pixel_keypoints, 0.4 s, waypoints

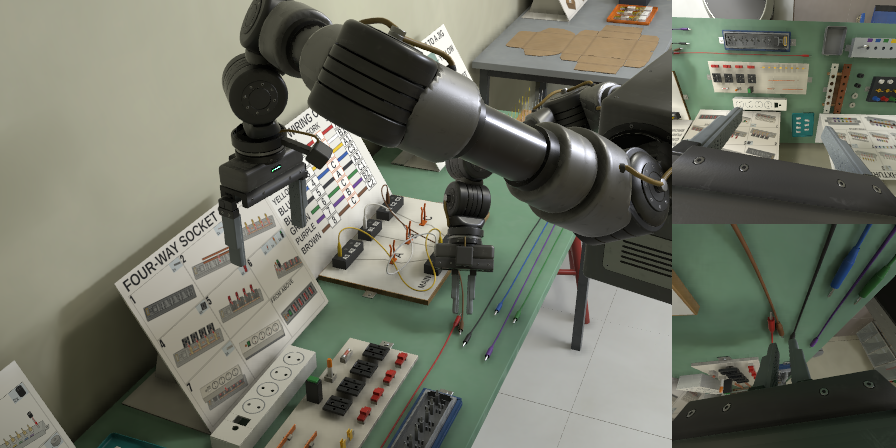R 242 161 1638, -6 99 -15, 99 4 -17, 15. L -89 16 1139, 5 87 49, -62 41 -67, 110. Base. Camera 998, -5 -87 -49

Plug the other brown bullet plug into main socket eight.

R627502479615595492635596492 L425395500 B500500500
